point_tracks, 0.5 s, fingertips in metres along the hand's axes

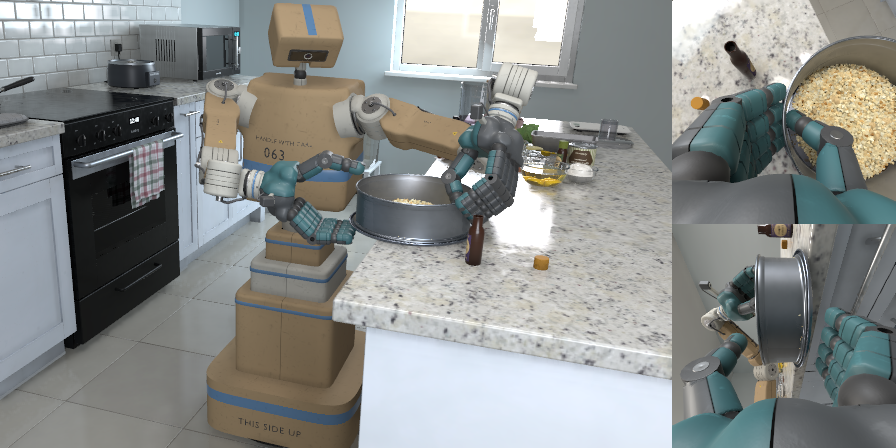R 24 -49 1331, 98 17 -9, -13 94 32, 111, tips 0 -70 181, 43 67 184, 14 67 184, -14 67 184, -43 67 184. L 251 -35 1237, -38 91 -17, -78 -22 58, 0, tips 0 15 180, 43 -7 184, 14 -7 184, -14 -7 184, -43 -7 184. Camera 1324, 4 -95 -31
0: (289.7, 189.5, 1.342)
1: (351.3, 168.4, 1.309)
2: (342.6, 229.0, 1.352)
3 thumb: (0.000, -0.070, 0.181)
4 index: (0.043, 0.067, 0.184)
5 middle: (0.014, 0.067, 0.184)
6 ring: (-0.014, 0.067, 0.184)
7 little: (-0.043, 0.067, 0.184)
10: (488.8, 148.5, 1.258)
11: (462.5, 203.5, 1.243)
12: (472.0, 205.6, 1.231)
13 thumb: (0.000, 0.015, 0.180)
14 index: (0.043, -0.007, 0.184)
15 middle: (0.014, -0.007, 0.184)
16 ring: (-0.014, -0.007, 0.184)
17 little: (-0.043, -0.007, 0.184)

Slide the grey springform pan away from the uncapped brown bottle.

0: (261.0, 186.4, 1.347)
1: (321.7, 165.2, 1.314)
2: (313.8, 226.0, 1.357)
3 thumb: (0.000, -0.070, 0.180)
10: (511.4, 147.4, 1.277)
11: (486.7, 201.8, 1.261)
12: (496.6, 203.9, 1.249)
13 thumb: (0.000, -0.002, 0.172)
14 index: (0.043, 0.001, 0.180)
15 middle: (0.014, 0.001, 0.180)
16 ring: (-0.014, 0.001, 0.180)
17 little: (-0.043, 0.001, 0.180)
